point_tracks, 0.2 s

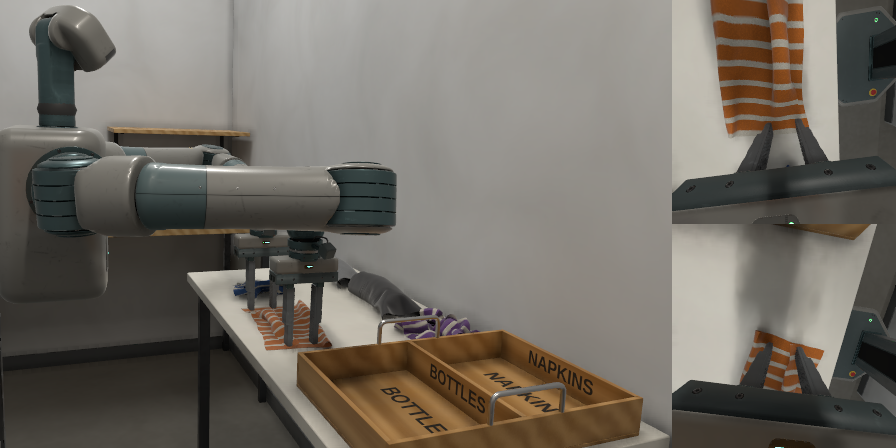R -70 229 1289, -5 99 15, -92 1 -40, 42. L -175 188 1521, -4 99 16, -92 3 -40, 42. Base. Camera 445, 4 -99 -16
0: (302.6, 278.7, 1.271)
1: (314.4, 335.7, 1.301)
2: (285.4, 338.4, 1.276)
10: (262.0, 252.7, 1.502)
11: (248.3, 303.5, 1.509)
12: (273.6, 301.4, 1.533)
base: (0.000, 0.000, 0.000)

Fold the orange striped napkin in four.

0: (303.1, 279.7, 1.271)
1: (314.3, 336.8, 1.301)
2: (285.3, 339.2, 1.276)
10: (262.0, 253.0, 1.502)
11: (248.3, 303.7, 1.509)
12: (273.6, 301.6, 1.534)
